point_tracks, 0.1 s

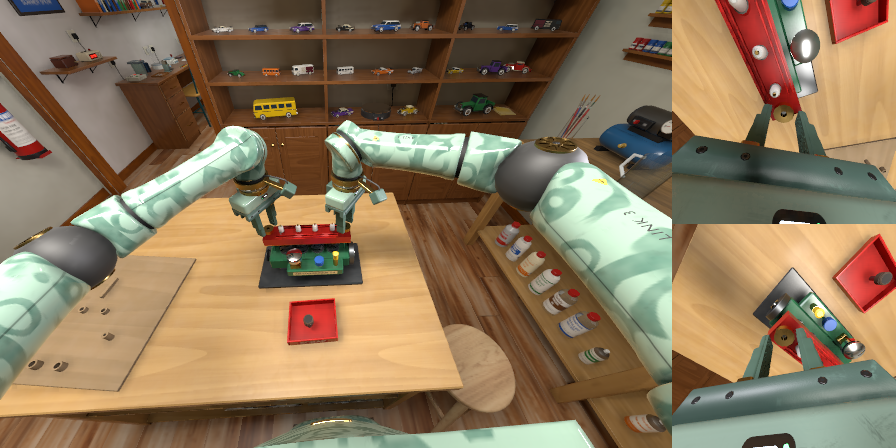R 24 -3 579, 0 70 71, -51 62 -60, 34. L -176 5 571, 0 69 72, -50 62 -60, 34. Base. Camera 591, 0 -70 -72
0: (345.8, 183.7, 0.493)
1: (349.1, 215.8, 0.595)
2: (339.0, 228.6, 0.563)
10: (253.7, 186.9, 0.485)
11: (258.5, 231.9, 0.555)
12: (273.1, 218.5, 0.588)
base: (0.000, 0.000, 0.000)

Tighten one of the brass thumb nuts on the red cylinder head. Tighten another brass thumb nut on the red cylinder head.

0: (345.7, 180.2, 0.486)
1: (344.7, 212.3, 0.591)
2: (343.6, 227.2, 0.553)
10: (252.7, 183.4, 0.478)
11: (261.9, 230.5, 0.545)
12: (268.1, 215.1, 0.583)
